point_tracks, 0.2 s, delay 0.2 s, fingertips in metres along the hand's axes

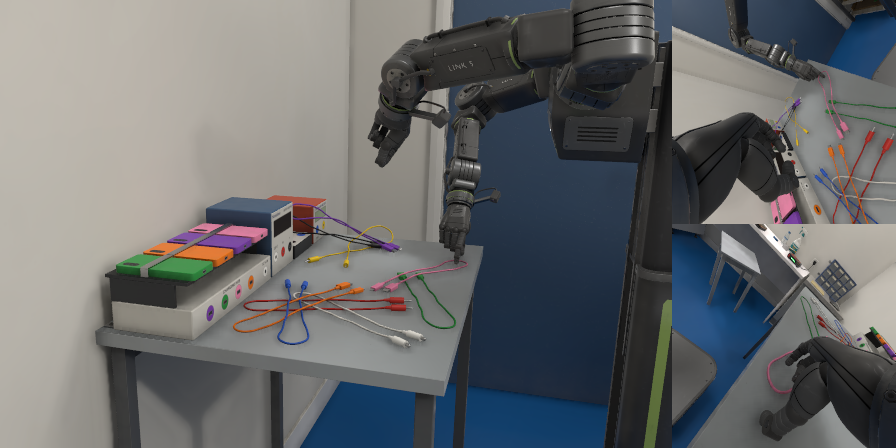R 281 74 1476, -2 98 21, -32 19 -93, 45, tips 13 0 101, 12 78 102, 6 37 62, -8 33 55, -18 32 50. L 77 -100 1121, -41 85 33, -28 23 -93, 6, tips 15 -26 91, 15 -52 92, 5 -37 62, -8 -34 55, -18 -33 50. Base. Camera 1255, 1 -97 -24
0: (461.5, 203.7, 1.451)
1: (460.1, 252.2, 1.506)
2: (456.2, 258.9, 1.446)
3 thumb: (0.013, 0.000, 0.101)
4 index: (0.012, 0.078, 0.102)
5 middle: (0.006, 0.037, 0.062)
6 ring: (-0.008, 0.033, 0.055)
7 little: (-0.018, 0.032, 0.050)
10: (410.9, 101.9, 1.081)
11: (378.0, 166.1, 1.109)
12: (381.3, 164.0, 1.133)
13 thumb: (0.015, -0.026, 0.091)
14 index: (0.015, -0.052, 0.092)
15 middle: (0.005, -0.037, 0.062)
16 ring: (-0.008, -0.034, 0.055)
17 little: (-0.018, -0.033, 0.050)
base: (0.000, 0.000, 0.000)

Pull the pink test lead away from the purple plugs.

0: (461.7, 201.5, 1.449)
1: (460.3, 250.1, 1.504)
2: (456.3, 256.7, 1.444)
4 index: (0.013, 0.079, 0.101)
5 middle: (0.006, 0.037, 0.063)
7 little: (-0.017, 0.032, 0.049)
10: (410.8, 102.0, 1.081)
11: (378.0, 166.2, 1.109)
12: (381.2, 164.1, 1.133)
14 index: (0.014, -0.053, 0.091)
15 middle: (0.005, -0.036, 0.062)
16 ring: (-0.008, -0.034, 0.056)
17 little: (-0.017, -0.033, 0.050)
